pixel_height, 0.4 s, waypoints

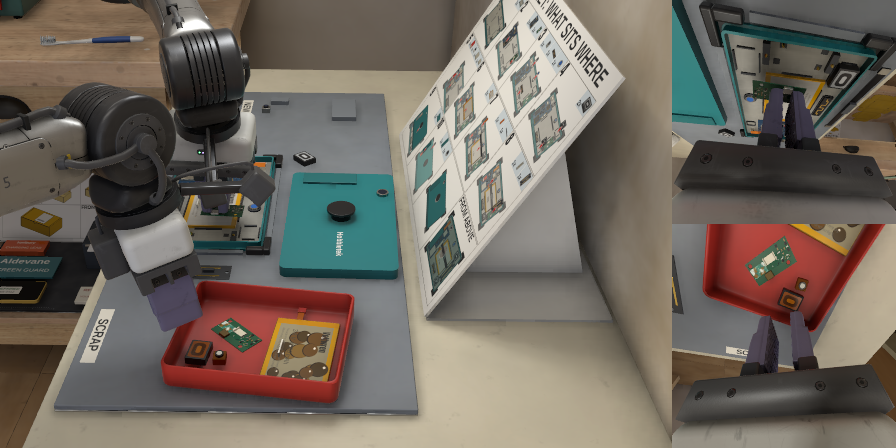R -142 450 574, 18 98 0, 43 -8 -90, 17. L -134 466 801, -1 97 23, -100 -2 3, 8. Base. Camera 518, 1 53 85, 100 -1 0

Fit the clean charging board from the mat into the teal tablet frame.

R131294071496455518500 L199212044501497498492 B500500500
